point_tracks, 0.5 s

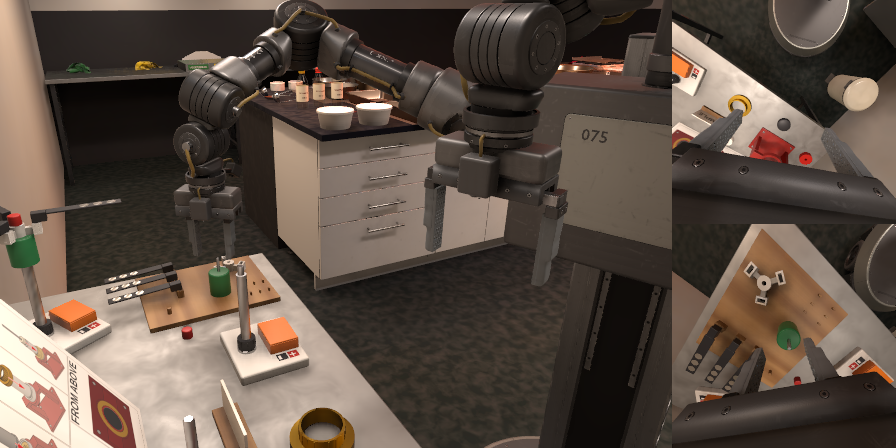R -230 48 977, 0 92 39, 98 7 -17, 54. L 156 32 548, 0 92 39, 76 25 -60, 110. Base. Camera 522, 0 -92 -39
0: (206.4, 188.2, 0.930)
1: (194.3, 247.1, 0.984)
2: (231.3, 250.2, 0.971)
10: (496.3, 141.2, 0.501)
11: (544.9, 272.0, 0.509)
12: (429.5, 236.8, 0.587)
base: (0.000, 0.000, 0.000)

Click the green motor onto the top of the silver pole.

0: (211.4, 207.9, 0.941)
1: (199.2, 265.1, 0.994)
2: (235.8, 268.4, 0.981)
10: (496.2, 141.4, 0.501)
11: (544.7, 272.2, 0.508)
12: (429.3, 236.9, 0.587)
